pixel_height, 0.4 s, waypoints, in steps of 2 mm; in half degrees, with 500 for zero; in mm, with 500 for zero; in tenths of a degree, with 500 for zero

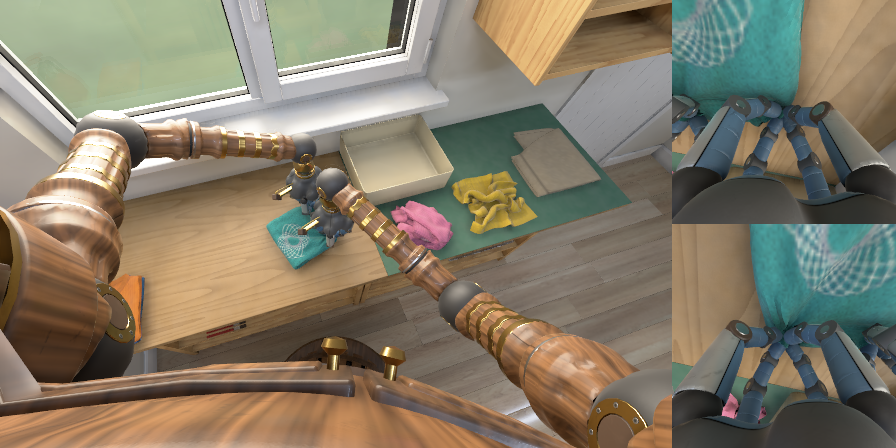R -9 905 447, 0 100 1, 13 -1 99, 13, tips 0 -17 176, 14 0 172, 1 16 176, -8 -1 176. L -92 905 564, 0 100 0, -99 0 13, 1, tips 0 11 178, 19 0 175, 2 -10 178, -6 0 179. Base. Camera 1766, 0 88 47, 100 0 0

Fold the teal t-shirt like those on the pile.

R332233429500500500487t500520487i481500487m499469477r532501475 L309203429500500500499t500476483i474500482m498536472r537500469 B500500500
